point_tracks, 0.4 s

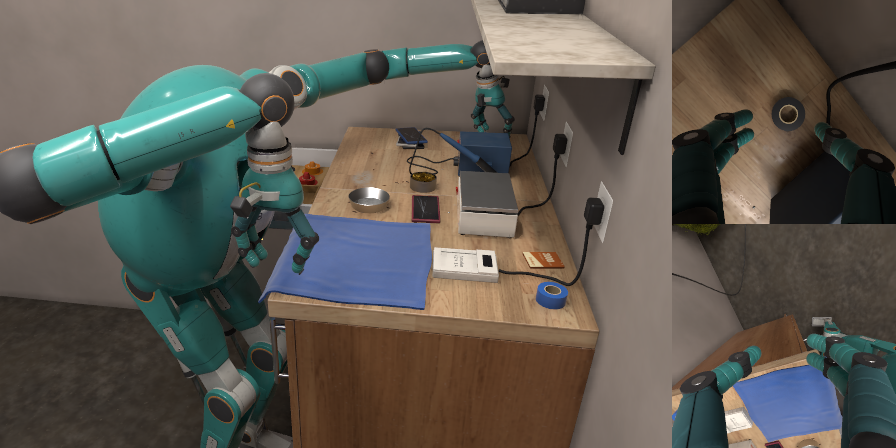R -87 51 834, 1 88 47, -90 -19 38, 50, tips 0 -34 145, 12 33 146, -12 33 146. L 461 -272 1643, 28 78 56, 59 32 -74, 68, tips 0 43 146, 12 -42 146, -12 -42 147. Base. Camera 757, -1 -88 -47
0: (271.0, 183.1, 0.777)
1: (297.1, 262.9, 0.820)
2: (256.0, 252.7, 0.847)
3: (0.000, -0.034, 0.145)
4: (0.012, 0.033, 0.146)
5: (-0.012, 0.033, 0.146)
10: (488.5, 92.0, 1.575)
11: (506.2, 132.5, 1.610)
12: (482.1, 126.5, 1.675)
13: (0.000, 0.043, 0.146)
14: (0.012, -0.042, 0.146)
15: (-0.012, -0.042, 0.147)
base: (0.000, 0.000, 0.000)

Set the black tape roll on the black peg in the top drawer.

0: (270.8, 183.1, 0.777)
1: (297.1, 263.0, 0.820)
2: (255.8, 252.7, 0.847)
10: (492.4, 94.3, 1.563)
11: (508.6, 135.3, 1.603)
12: (484.6, 127.5, 1.667)
15: (-0.012, -0.041, 0.147)
